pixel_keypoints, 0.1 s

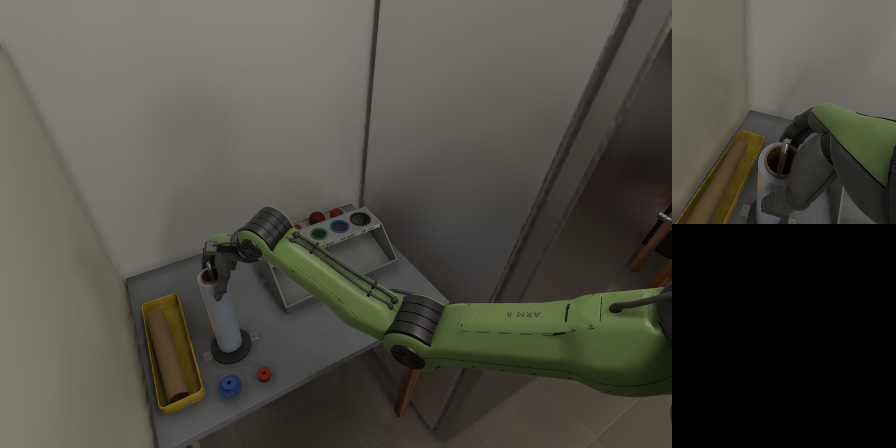R -246 112 750, -38 81 44, -44 -58 69, 68, tips 15 5 125, 24 88 125, 6 88 125, -10 40 65. Base. Camera 813, 2 -77 -64

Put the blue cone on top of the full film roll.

R392496476381593475372546482t500500500i500500500m500500500r500501501 B500500500
